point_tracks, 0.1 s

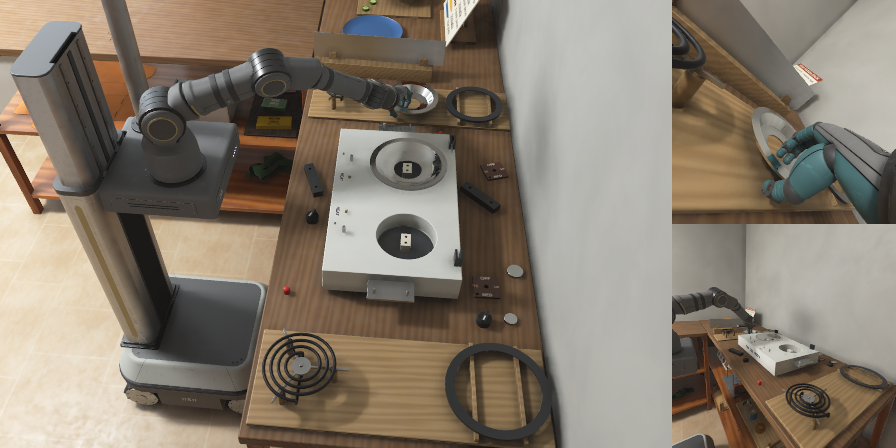R 183 -331 1790, 19 47 87, 59 -76 28, 32, tips 13 17 104, 18 61 105, 4 62 105. Base. Camera 1140, 0 -67 -74
0: (394.2, 80.4, 1.686)
1: (393.4, 114.5, 1.782)
2: (403.6, 101.7, 1.797)
3: (0.013, 0.017, 0.104)
4: (0.018, 0.061, 0.105)
5: (0.004, 0.062, 0.105)
base: (0.000, 0.000, 0.000)

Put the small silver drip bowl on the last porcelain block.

0: (394.2, 80.4, 1.686)
1: (394.1, 113.6, 1.783)
2: (402.9, 102.6, 1.796)
3: (0.013, 0.021, 0.104)
4: (0.018, 0.056, 0.105)
5: (0.004, 0.058, 0.105)
